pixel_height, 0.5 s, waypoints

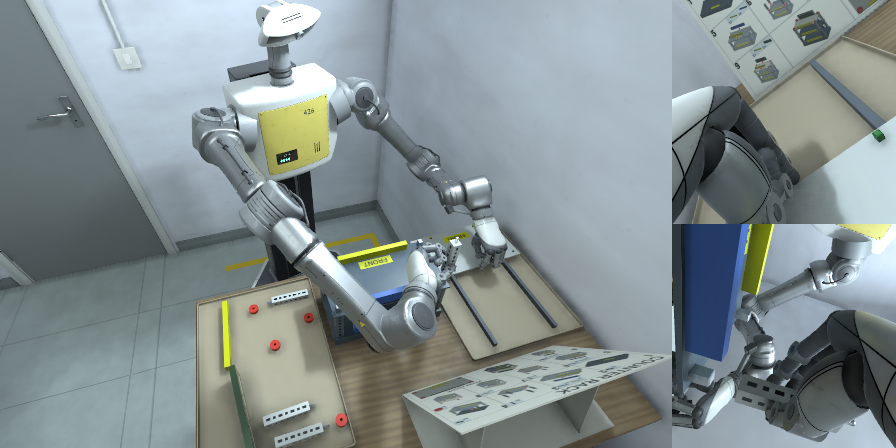R 242 637 502, 85 30 43, -42 -12 90, 14, tips 17 40 134, 28 70 138, 7 72 138, -11 44 71. L 421 839 647, 6 98 -20, -27 21 94, 0, tips 22 -47 87, 19 -50 134, 7 -47 81, -11 -43 72. Base. Camera 871, -2 71 71, 100 2 0

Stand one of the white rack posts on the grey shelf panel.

R445266222500500500486t504520493i498487497m500493497r500500500 L482266032t500500500i500499500m500500500r500500500 B500500500
